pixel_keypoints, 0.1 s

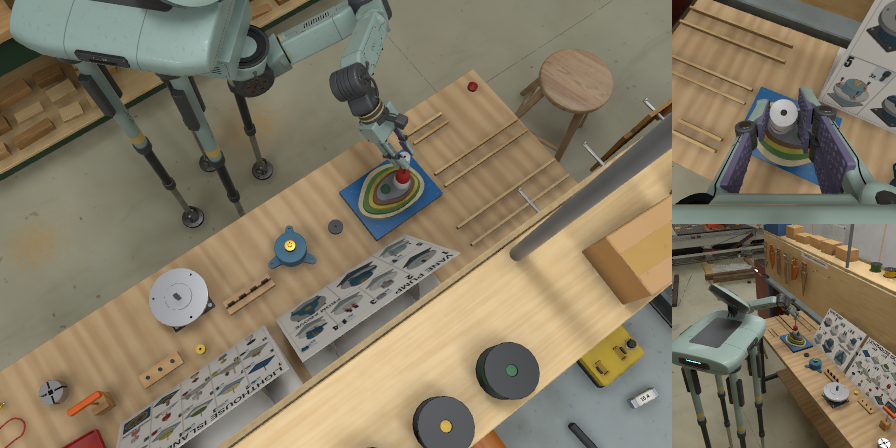R 165 -166 1299, 55 56 62, -52 81 -28, 30. Base. Camera 1412, 1 -32 -95

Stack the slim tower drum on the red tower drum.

R546349503574388502566408504 B500500500
